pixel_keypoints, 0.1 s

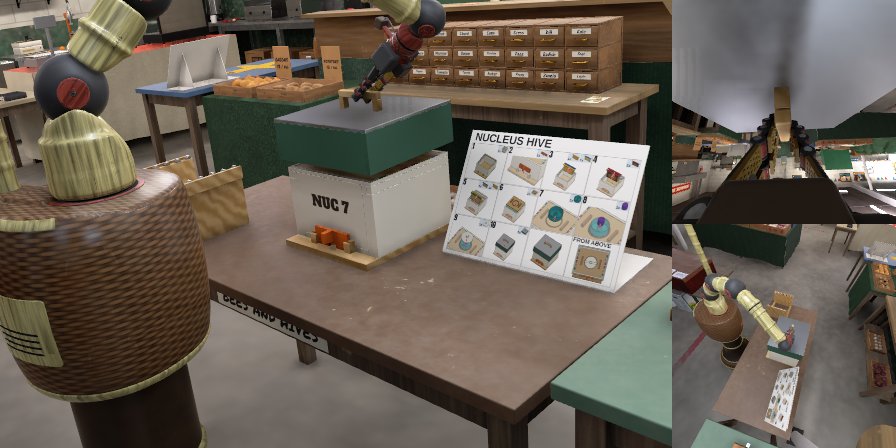R 65 -319 1710, -47 43 77, -72 32 -61, 17. Base. Camera 676, -12 -93 -35

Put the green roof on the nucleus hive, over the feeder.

R552262500529305497523308503 B500500500
